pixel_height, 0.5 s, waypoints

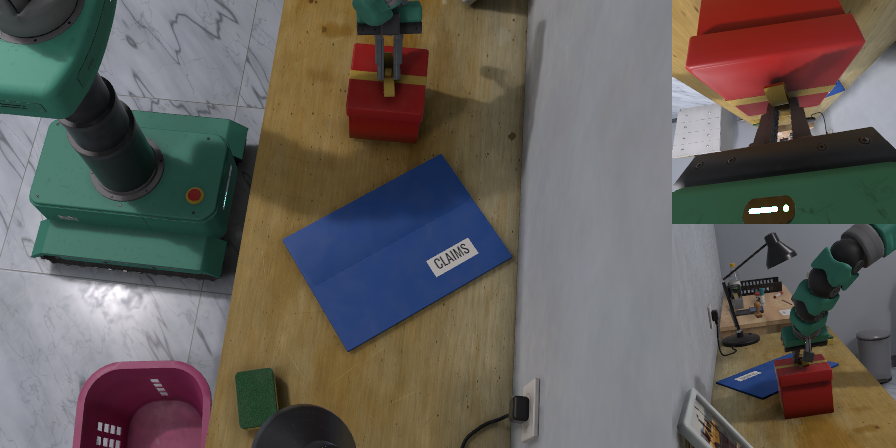R 59 1190 754, 0 76 -65, 100 1 1, 17. Camera 1333, -3 93 36, 100 3 0

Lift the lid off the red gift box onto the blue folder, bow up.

R387068156500500500496
